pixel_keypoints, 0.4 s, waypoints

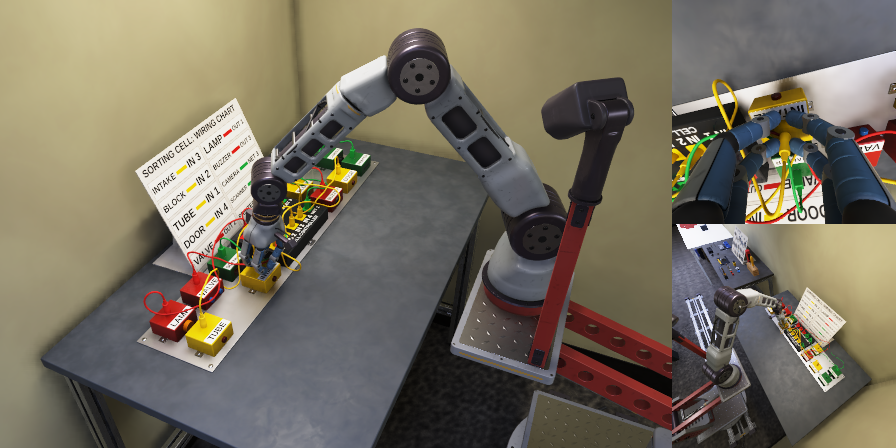R -176 91 1328, -15 72 68, -61 47 -63, 4, tips 19 -10 147, 18 10 146, -18 12 147, -18 -11 147. Base. Camera 930, -2 -80 -60

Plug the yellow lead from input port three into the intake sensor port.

R428502500428553499423558502t500505500i500495500m500494498r500505498 B500500500
